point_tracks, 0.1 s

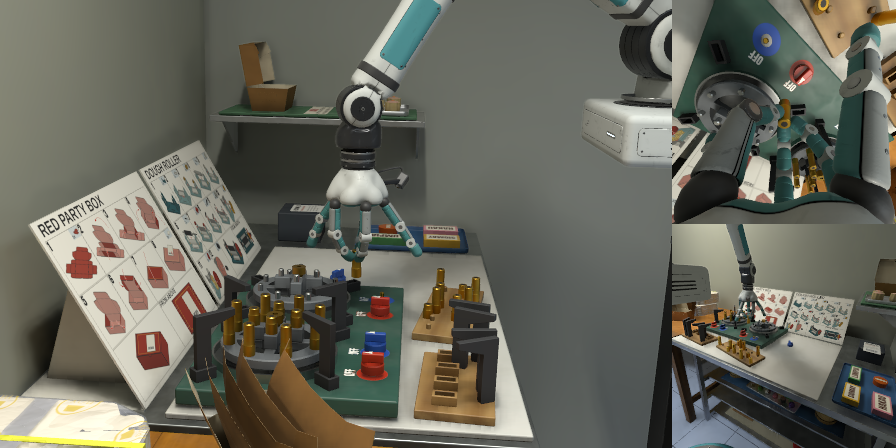R 35 49 1388, -1 97 23, -33 21 -92, 11, tips 0 -13 146, 100 -32 140, 8 11 146, -8 11 146, -94 -31 143. Base. Camera 525, 2 -97 -24
0: (356.5, 183.2, 1.360)
1: (358.0, 248.9, 1.402)
2: (352.4, 253.4, 1.373)
3: (0.000, -0.013, 0.146)
4: (0.100, -0.032, 0.140)
5: (0.008, 0.011, 0.146)
6: (-0.008, 0.011, 0.146)
7: (-0.094, -0.031, 0.143)
base: (0.000, 0.000, 0.000)

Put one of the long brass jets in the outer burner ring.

0: (335.7, 183.6, 1.370)
1: (336.4, 249.5, 1.407)
2: (332.6, 252.4, 1.389)
3: (0.000, -0.005, 0.141)
4: (0.101, -0.033, 0.140)
5: (0.004, 0.005, 0.142)
6: (-0.003, 0.004, 0.142)
7: (-0.091, -0.030, 0.145)
